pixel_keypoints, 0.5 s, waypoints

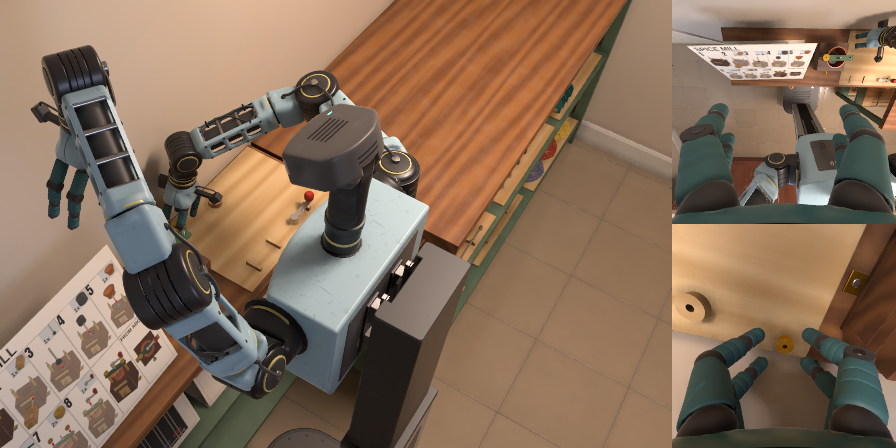R -352 -13 1970, -16 61 77, -28 72 -63, 38, tips 19 -27 131, 19 27 131, -19 27 131, -19 -27 131. L -365 -53 1308, -9 65 76, 51 -62 59, 112, tips 19 66 131, 19 -66 131, -19 -66 131, -19 66 131. Base. Camera 1572, 9 -65 -76

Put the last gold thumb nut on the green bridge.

R347456513350494511342517514i500500500m500500500r500500500 L249359500287408500229486500
